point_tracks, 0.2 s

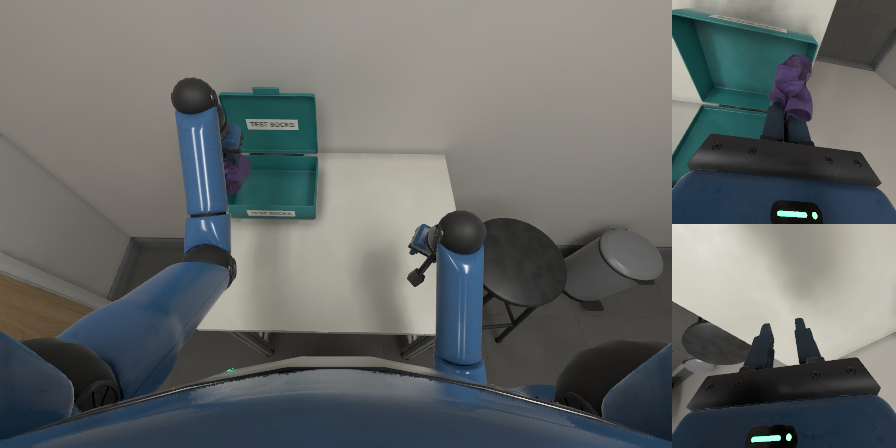R 206 69 727, -1 24 97, -88 -46 11, 32. L -266 -163 783, -1 31 95, -100 -4 0, 9. Base. Head 0 60. Camera 1600, 0 -50 -87
0: (438.5, 242.8, 0.610)
1: (431.5, 257.1, 0.724)
2: (411.6, 246.9, 0.730)
10: (214.2, 131.4, 0.669)
11: (225.5, 159.0, 0.783)
12: (236.8, 159.4, 0.783)
base: (0.000, 0.000, 0.000)
head: (0.002, 1.047)

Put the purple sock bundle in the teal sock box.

0: (438.5, 242.7, 0.611)
1: (431.5, 257.0, 0.724)
2: (411.7, 246.8, 0.730)
10: (220.4, 122.2, 0.703)
11: (230.9, 154.8, 0.812)
12: (240.0, 155.1, 0.812)
